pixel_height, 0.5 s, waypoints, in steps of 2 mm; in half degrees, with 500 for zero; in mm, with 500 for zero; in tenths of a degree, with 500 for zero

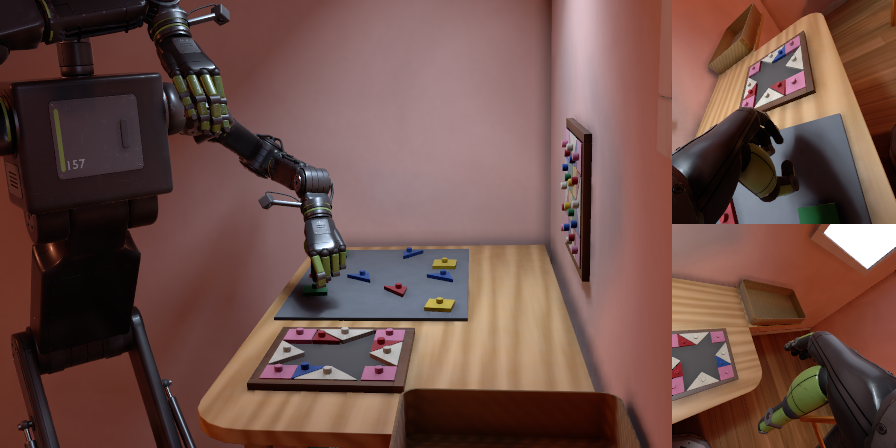R -213 113 1229, 0 100 0, 56 0 -83, 96, tips 15 -12 123, 21 106 124, 4 106 125, -13 107 122, -28 104 102. L -62 481 1516, 0 100 0, -19 0 98, 14, tips 17 -26 106, 17 -68 108, 6 -43 74, -10 -40 66, -21 -39 60. Base. Camera 1311, -1 23 97, 100 6 0

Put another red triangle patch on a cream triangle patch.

R204123599500500500500 L322267412501499500500t500500500i500500500m500500500r500500500l500500500 B500500500
